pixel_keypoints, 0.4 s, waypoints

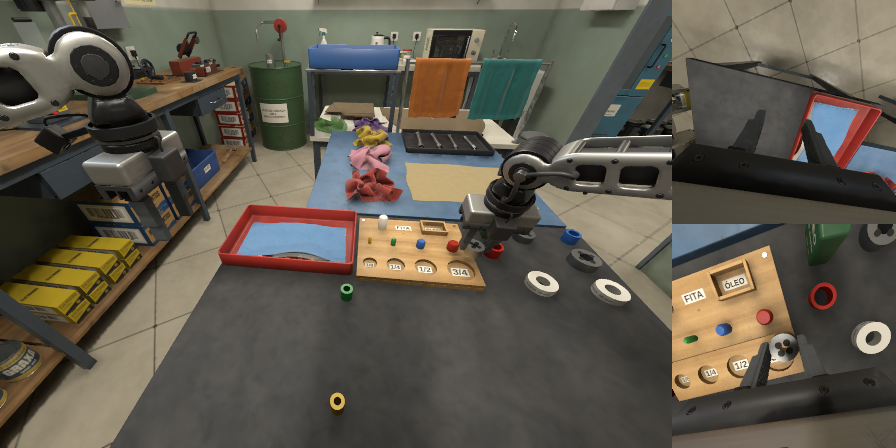R 292 43 531, 4 63 78, 99 10 -13, 37. L -253 -6 396, 1 78 63, 10 -63 77, 50. Base. Head 0 39. Camera 437, 0 -78 -63

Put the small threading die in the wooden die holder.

R600474484578533482588533493 L299381500 E501500
